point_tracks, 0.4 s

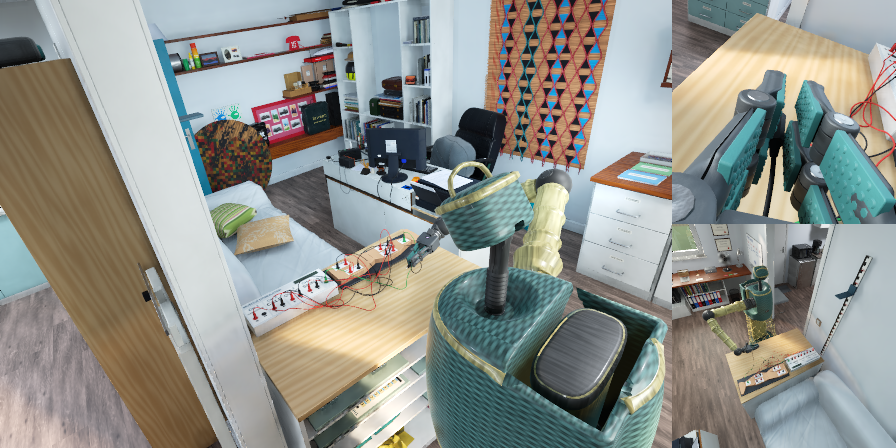R 326 152 1616, -68 62 -38, -65 -29 70, 11. Base. Camera 1954, -13 -87 -48
0: (427.6, 240.7, 1.662)
1: (413.9, 259.9, 1.605)
2: (408.2, 257.3, 1.627)
base: (0.000, 0.000, 0.000)

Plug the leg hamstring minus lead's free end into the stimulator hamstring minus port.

0: (426.7, 218.3, 1.679)
1: (411.0, 235.1, 1.627)
2: (407.5, 233.6, 1.641)
